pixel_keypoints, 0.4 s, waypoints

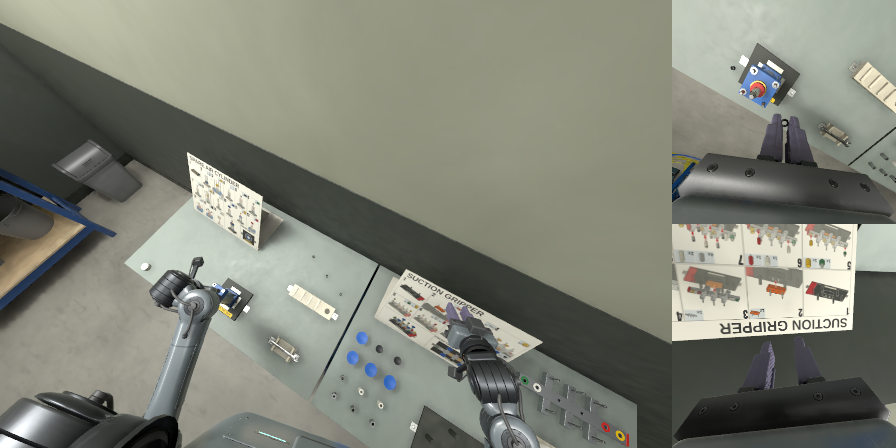R 342 246 634, 18 -30 94, -97 -23 12, 30. L -395 245 731, 0 44 90, 99 11 -6, 11. Base. Head 15 64. Camera 992, 0 -44 -90

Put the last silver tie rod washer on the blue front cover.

R636679500 L348603517373610517366613512 B500500500 E500500
